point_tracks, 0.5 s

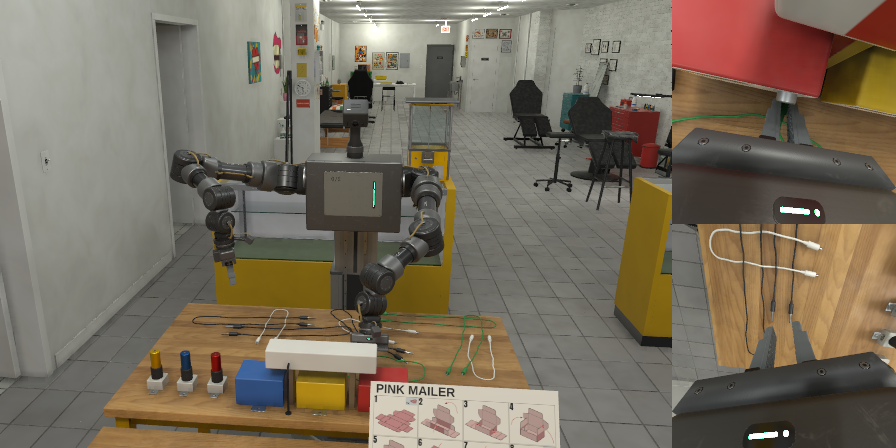R -350 187 1887, 13 94 32, 25 28 -93, 24. L 95 442 1627, -4 99 -12, -99 -3 10, 11. Base. Camera 943, 0 -96 -30
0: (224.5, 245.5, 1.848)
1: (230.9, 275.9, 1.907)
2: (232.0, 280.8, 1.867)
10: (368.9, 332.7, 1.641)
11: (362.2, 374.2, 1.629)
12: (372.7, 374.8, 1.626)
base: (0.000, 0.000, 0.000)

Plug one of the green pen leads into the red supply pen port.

0: (224.4, 246.0, 1.846)
1: (230.8, 276.4, 1.906)
2: (231.8, 281.3, 1.865)
10: (369.0, 333.8, 1.637)
11: (364.1, 375.6, 1.622)
12: (371.0, 376.0, 1.620)
